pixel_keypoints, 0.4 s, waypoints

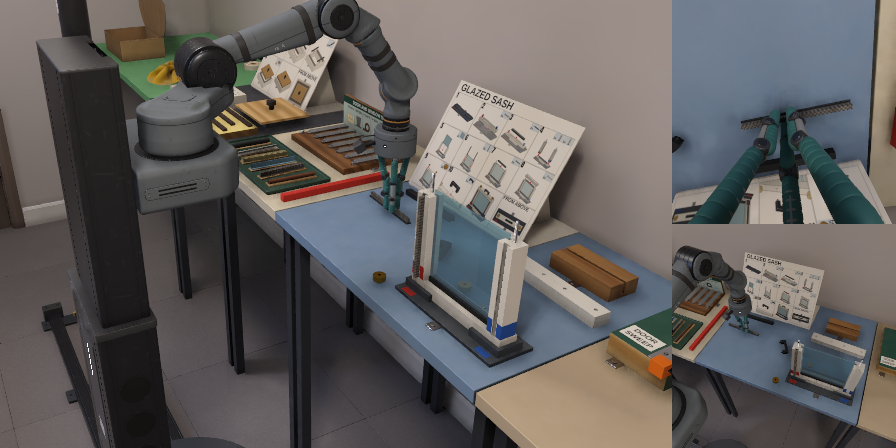R 137 -47 1742, -1 89 45, -84 -25 48, 13. Base. Camera 769, 1 -89 -45

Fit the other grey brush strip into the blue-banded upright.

R559379469561448480555443477
